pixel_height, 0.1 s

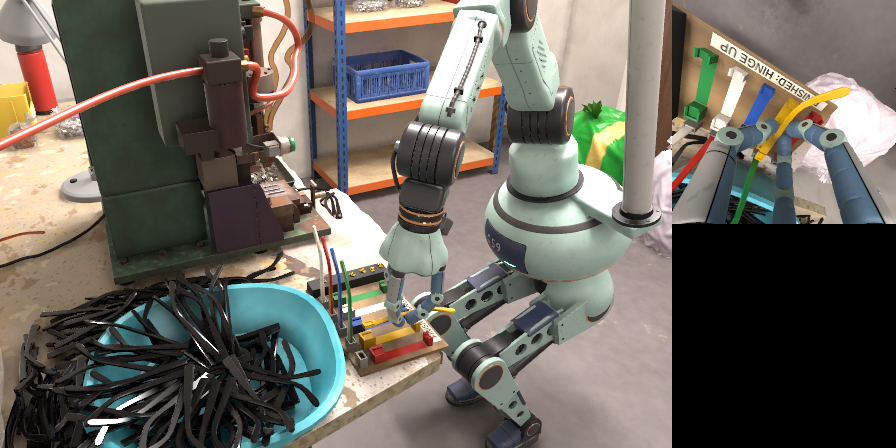R 86 545 692, -11 99 -4, 41 1 -91, 9, tips 0 -16 148, 9 6 146, -9 6 147. Base. Camera 593, -1 49 87, 100 3 0

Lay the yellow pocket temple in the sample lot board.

R402316042499500500497t500502499i500499500m500498500 B500500500
